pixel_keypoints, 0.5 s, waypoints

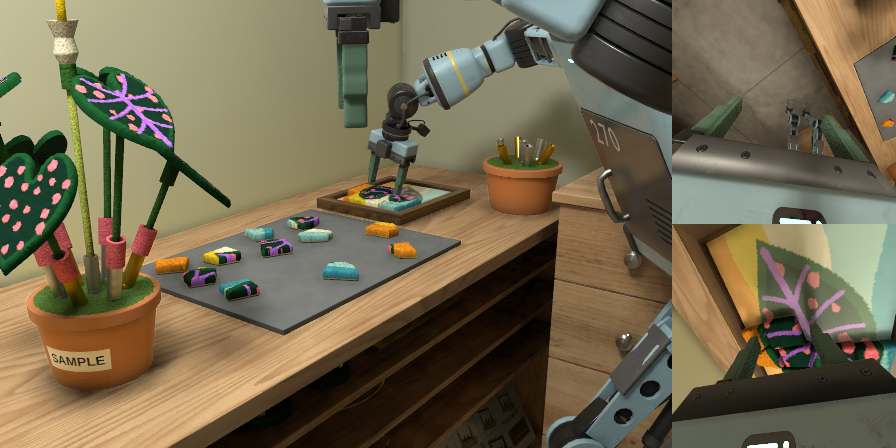R 117 -97 1762, -17 88 44, 72 41 -56, 70. L 15 -116 713, 2 95 30, -4 -30 95, 110. Base. Camera 470, -2 -96 -29

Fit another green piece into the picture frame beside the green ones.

R552355486528417484558436486 L513135500 B500500500
